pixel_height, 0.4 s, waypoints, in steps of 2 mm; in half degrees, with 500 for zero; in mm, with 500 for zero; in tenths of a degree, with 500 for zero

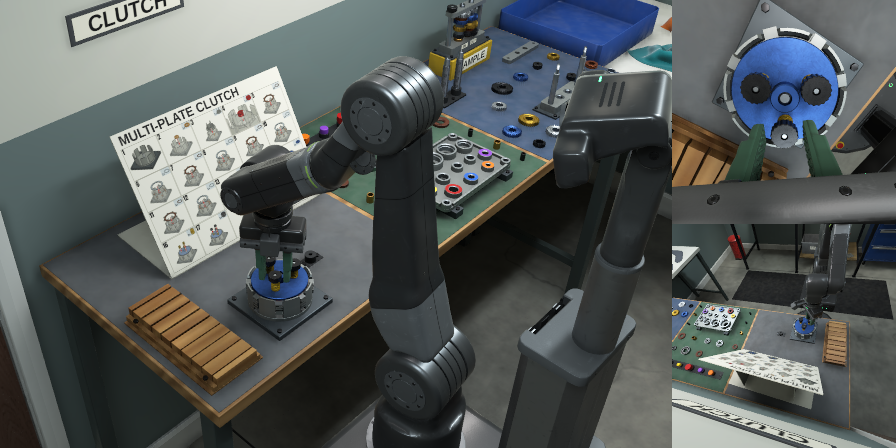R -88 983 1099, 0 100 0, 99 0 -12, 34. Base. Camera 1945, 1 62 79, 100 -2 0

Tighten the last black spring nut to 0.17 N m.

R274273480500500501466 B500500500
